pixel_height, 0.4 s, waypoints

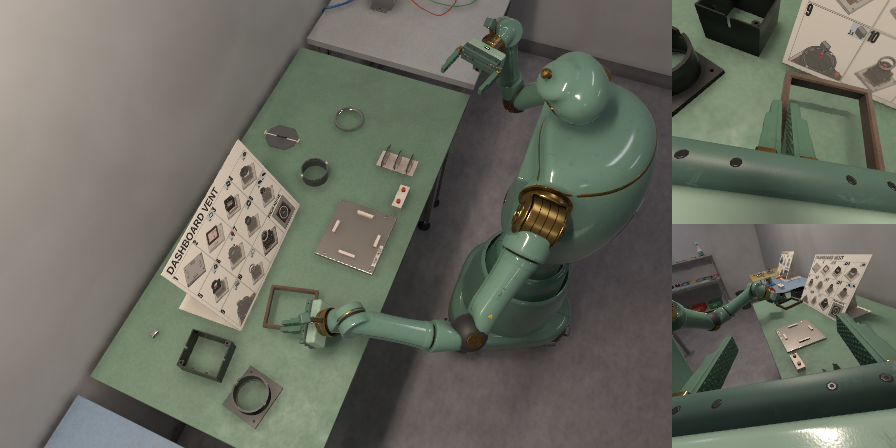R 300 1106 1066, -65 7 -76, -76 -3 65, 110. L -185 1338 448, -82 56 12, 15 0 99, 7. Base. Camera 1406, -4 87 49, 100 4 0

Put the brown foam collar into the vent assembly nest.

R462077300 L286289204500555500493 B500500500
